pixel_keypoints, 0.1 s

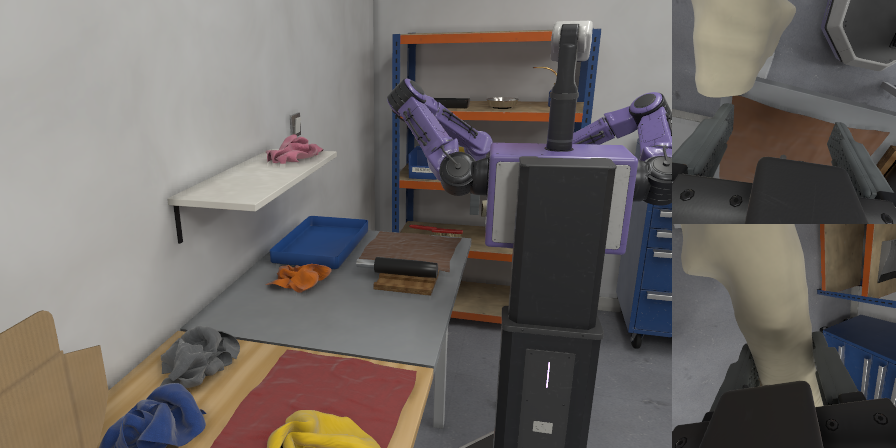R 657 -50 1952, 14 66 74, 20 -75 63, 52. L 466 -59 1942, 3 95 32, -24 32 -92, 94. Base. Camera 732, -3 -95 -32

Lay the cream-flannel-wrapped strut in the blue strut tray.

R696438499692485501692466498 B508500500
